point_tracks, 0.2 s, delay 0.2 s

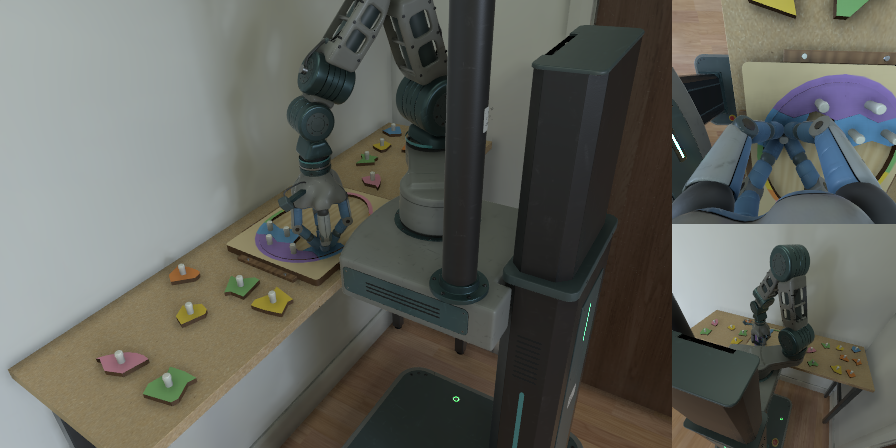R -25 33 1131, 8 85 53, -18 -51 84, 9, tips 0 -14 157, 13 0 157, 0 14 157, -14 0 157. Base. Camera 1454, -8 -85 -52
0: (316.9, 186.9, 1.068)
1: (323.7, 242.8, 1.119)
2: (321.5, 235.3, 1.143)
3: (0.000, -0.014, 0.157)
4: (0.013, 0.000, 0.157)
5: (0.000, 0.014, 0.157)
6: (-0.014, 0.000, 0.157)
base: (0.000, 0.000, 0.000)

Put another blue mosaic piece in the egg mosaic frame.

0: (316.8, 187.2, 1.067)
1: (324.0, 244.4, 1.114)
2: (321.0, 234.3, 1.147)
3: (0.000, -0.020, 0.157)
4: (0.019, 0.000, 0.157)
5: (0.000, 0.020, 0.157)
6: (-0.020, 0.000, 0.157)
